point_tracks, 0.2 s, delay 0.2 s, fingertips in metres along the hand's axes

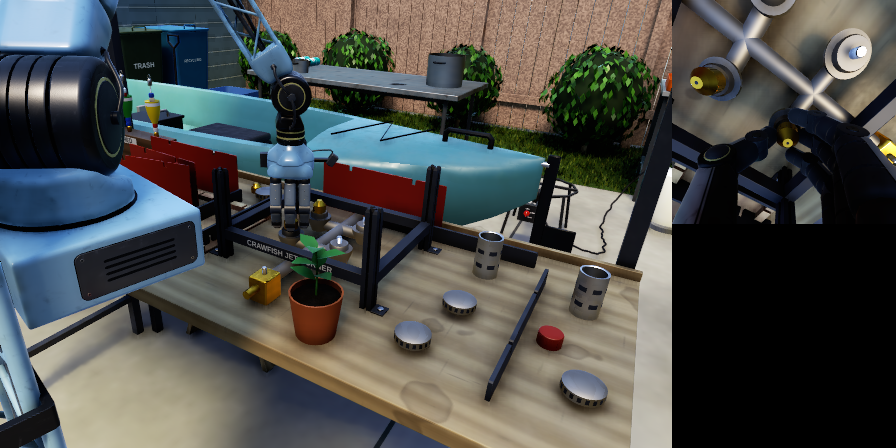R -102 -15 1091, -4 90 43, 5 43 -90, 24, tips 0 -20 175, 30 14 176, 0 27 179, -30 14 176. Base. Camera 544, 3 -91 -42
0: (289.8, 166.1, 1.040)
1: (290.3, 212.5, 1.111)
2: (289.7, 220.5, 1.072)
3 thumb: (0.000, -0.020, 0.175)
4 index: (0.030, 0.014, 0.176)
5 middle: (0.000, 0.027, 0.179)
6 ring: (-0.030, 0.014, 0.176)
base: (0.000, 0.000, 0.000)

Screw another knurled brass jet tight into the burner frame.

0: (290.8, 166.6, 1.040)
1: (297.9, 214.0, 1.108)
2: (284.1, 220.1, 1.075)
3 thumb: (0.000, -0.022, 0.176)
4 index: (0.030, 0.015, 0.176)
5 middle: (0.000, 0.028, 0.179)
6 ring: (-0.030, 0.015, 0.176)
